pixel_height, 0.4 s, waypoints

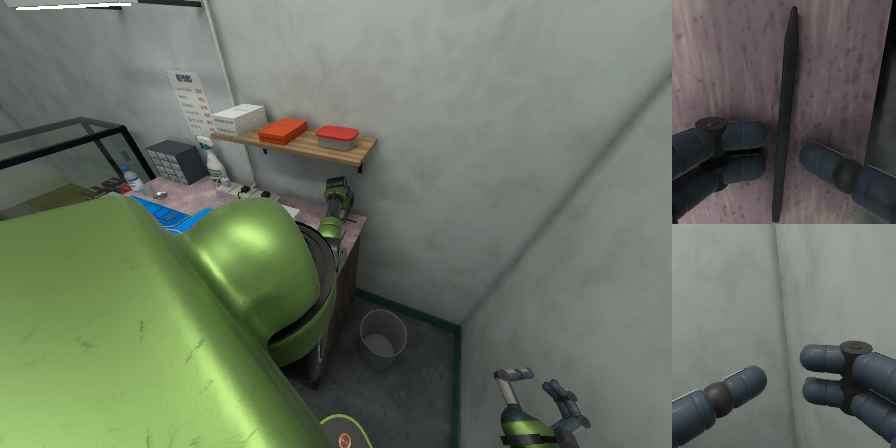R 404 519 133, 61 -7 79, 79 0 -61, 20, tips 0 -19 129, 12 18 131, -12 18 131. L 43 703 835, 1 100 1, 50 -1 87, 19, tips 0 18 129, 12 -18 131, -12 -18 131. Base. Head 59 41. Camera 1342, 0 66 75, 100 0 0

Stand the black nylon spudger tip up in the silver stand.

R539375824500500501499t500500500i500500500m500500500 L344218640499499501492t500496501i500505500m500504500 B500500500
